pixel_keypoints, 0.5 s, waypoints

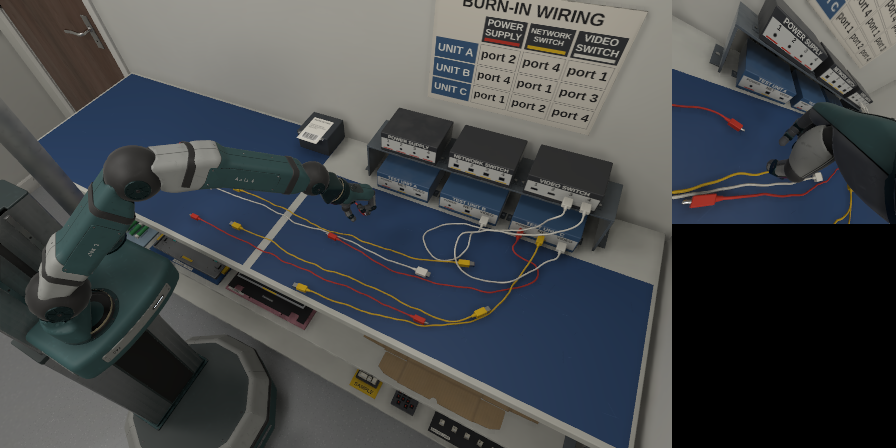R 66 -26 1113, 11 62 77, 90 -38 19, 15, tips 15 26 124, 15 69 125, 6 43 74. Base. Camera 1819, -10 -61 -78

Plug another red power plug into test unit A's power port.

R526424548525474544533467543t500500500i500500500m500500500 B500500500
